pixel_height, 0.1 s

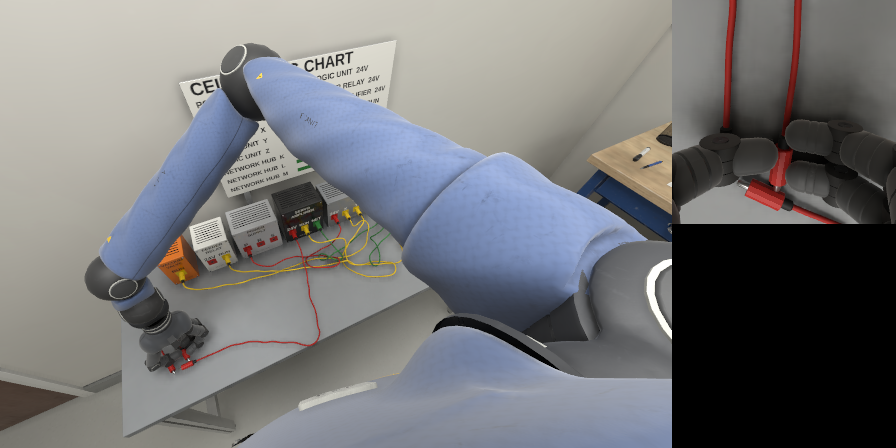R -411 820 207, -6 99 -9, 66 11 74, 4, tips 0 -16 159, 15 10 160, -15 12 160. Base. Head -26 52. Camera 826, 0 79 62, 100 0 0

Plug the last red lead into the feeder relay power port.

R183350005500500500496t500507496i500495497m500493497 B500500500 E500500
